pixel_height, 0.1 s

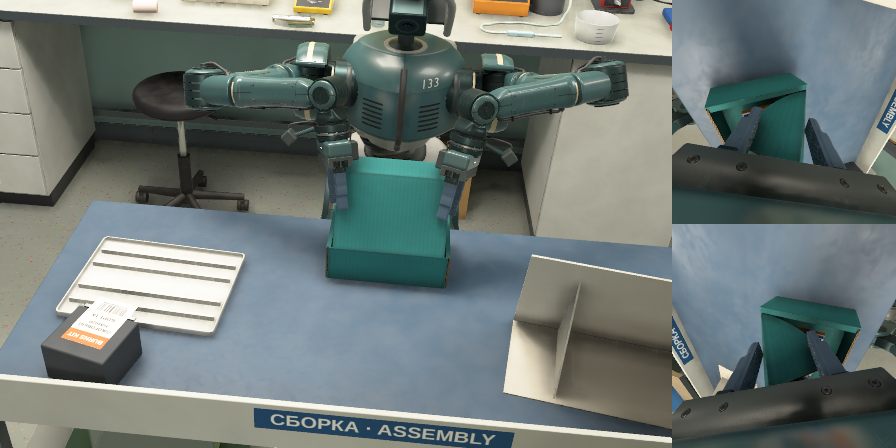R 35 871 1323, 12 93 -36, -19 38 91, 58. L 246 874 1299, -21 92 -33, -38 -39 -84, 58. Base. Camera 1013, 2 57 82, 100 -3 0

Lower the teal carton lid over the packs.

R337203128501500500499 L446213127501500500499
